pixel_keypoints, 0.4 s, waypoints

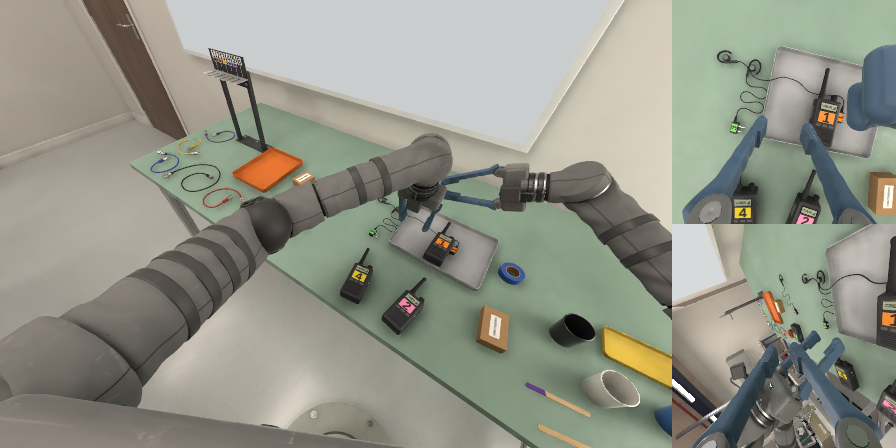R 284 -91 645, -80 -8 59, 21 90 40, 19. L 220 -12 709, 17 46 87, 82 42 -38, 53. Camera 625, 0 -67 -74

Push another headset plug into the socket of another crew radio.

R655404502599406495600428491 L528417607535454611524448584
